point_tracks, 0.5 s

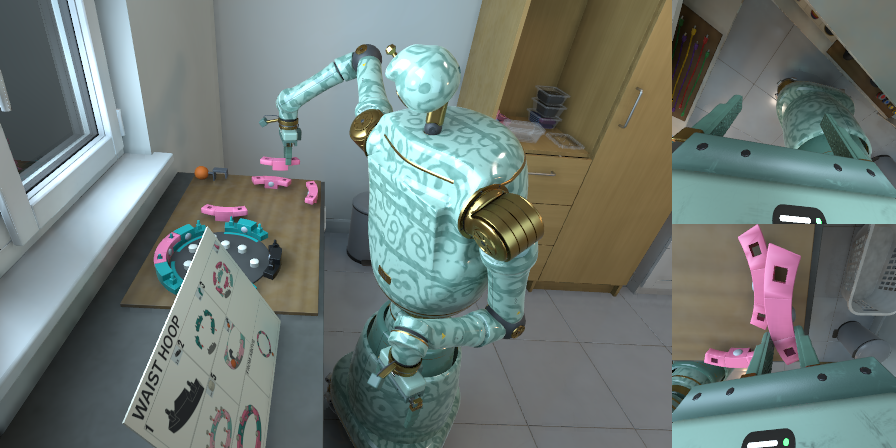R -174 -232 1508, -8 84 54, -25 -54 80, 29. L 132 399 954, -8 83 54, -45 -52 73, 110. Base. Camera 1533, 8 -83 -54
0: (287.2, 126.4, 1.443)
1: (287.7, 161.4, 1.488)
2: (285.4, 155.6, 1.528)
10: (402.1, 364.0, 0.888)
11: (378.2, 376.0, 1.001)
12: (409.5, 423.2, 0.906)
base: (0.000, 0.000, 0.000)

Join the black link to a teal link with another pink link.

0: (280.9, 131.6, 1.336)
1: (282.5, 167.0, 1.395)
2: (278.2, 165.0, 1.405)
10: (402.1, 364.2, 0.888)
11: (378.1, 376.0, 1.001)
12: (409.5, 423.4, 0.906)
